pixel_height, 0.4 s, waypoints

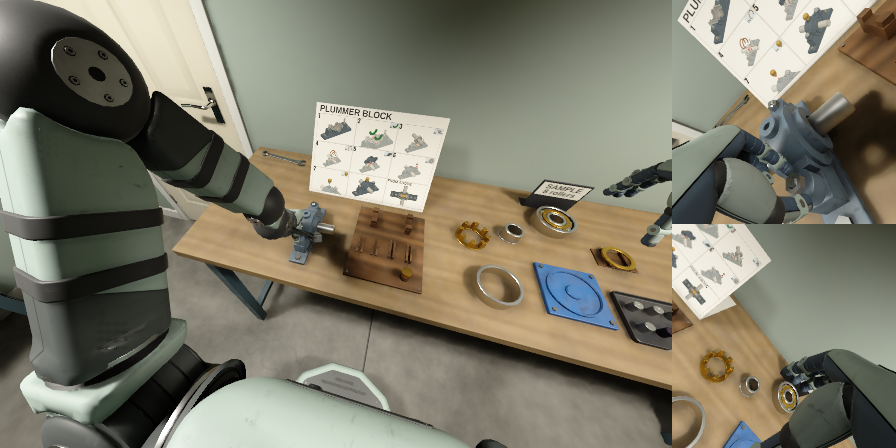R 442 254 220, 0 100 0, 25 0 97, 81, tips 13 -10 103, 18 89 104, 3 90 105, -11 90 102. L -105 511 364, 1 100 -1, -4 -1 -100, 13, tips 12 -22 104, 13 -57 105, 5 -37 59, -8 -34 53. Base. Head 14 52. Camera 597, 0 79 62, 100 0 0

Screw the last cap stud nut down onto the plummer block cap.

R631213343500500500500 L298234085499408501490t501492498i501508498m500500502r500500502 B500500500
